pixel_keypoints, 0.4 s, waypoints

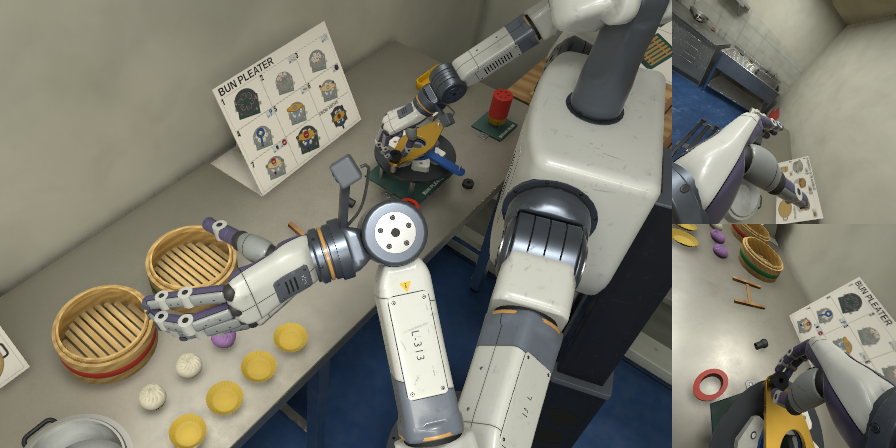R 148 -177 1638, -4 67 74, -99 5 -10, 21, tips 15 26 124, 24 63 126, 6 63 125, -10 43 56, -22 42 51. L -161 43 701, -91 -15 38, 37 -70 61, 96, tips 15 12 123, 21 -106 124, 4 -106 125, -13 -107 122, -28 -104 102. Base. Camera 1220, 4 -67 -74

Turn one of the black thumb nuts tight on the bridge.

R563336501563395498553391503t503513497i498489497m500495499r500500500l500500500 L448590500 B500500500
